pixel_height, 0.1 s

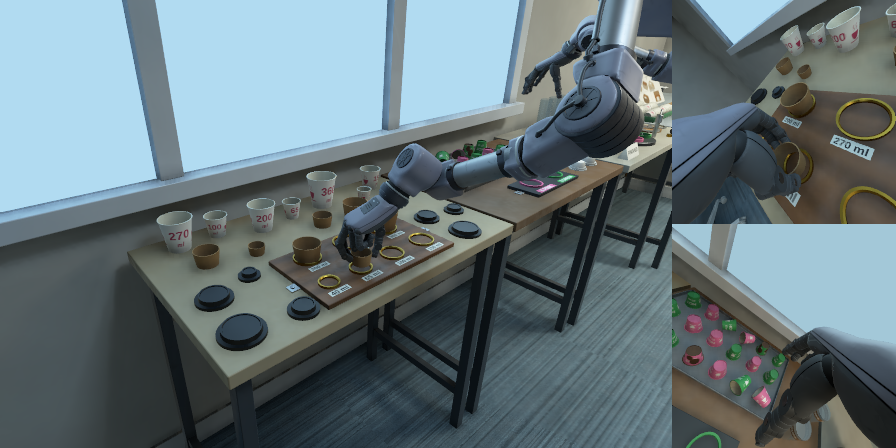R 703 235 1510, 0 100 0, -64 0 77, 96, tips 15 -12 123, 26 105 124, 5 106 125, -16 106 122, -40 102 103. L 54 463 811, 0 100 0, 98 0 18, 40, tips 15 -18 124, 23 -73 126, 5 -73 125, -11 -40 64, -27 -37 58. Base. Camera 514, 0 44 90, 100 0 0

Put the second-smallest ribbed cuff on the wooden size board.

L360253049500500500485t501497500i500502499m500501500r500500500l500500500 B500500500
